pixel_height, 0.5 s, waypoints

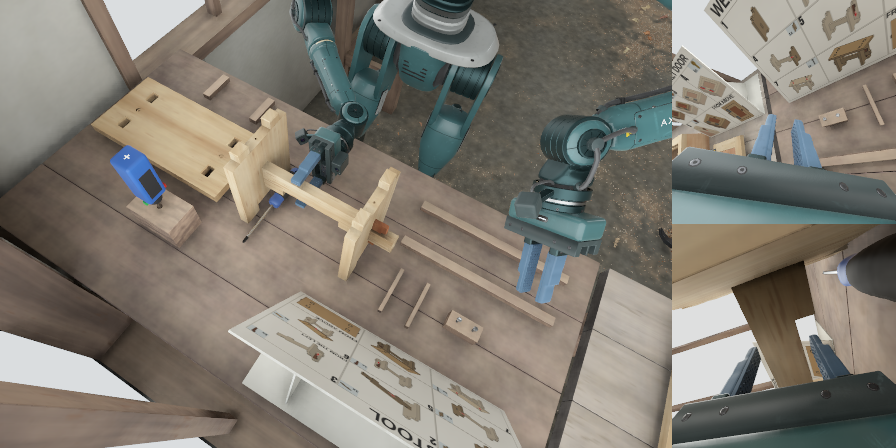R -31 649 402, -49 -1 -87, 7 100 -5, 66. L 313 524 173, -5 71 -71, -38 64 67, 22. Base. Camera 750, 5 89 45, 100 -6 0

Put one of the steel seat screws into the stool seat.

R300190100500500500500 L508304176535476509500 B500500500
